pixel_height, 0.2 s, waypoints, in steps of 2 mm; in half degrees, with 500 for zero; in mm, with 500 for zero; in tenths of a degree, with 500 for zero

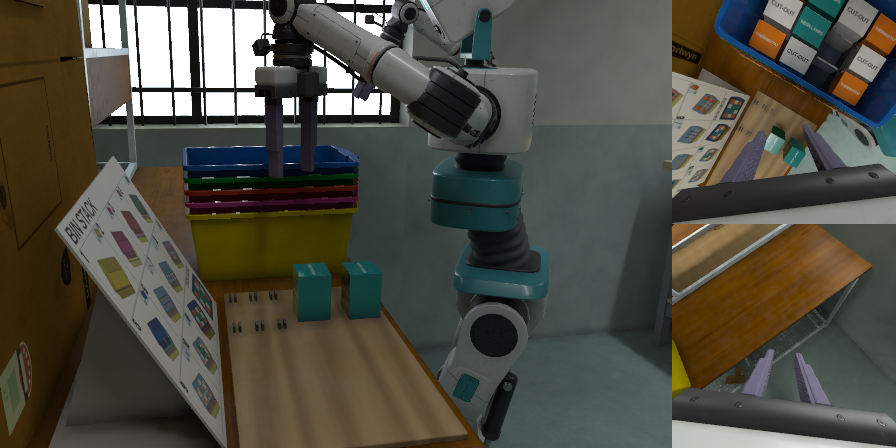R 74 122 1847, -45 89 6, 50 20 84, 38. L -71 192 1049, 0 100 1, 62 0 78, 68. Base. Camera 1330, 0 27 96, 100 -2 0

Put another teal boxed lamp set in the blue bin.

R360094604 L294174564499510500500
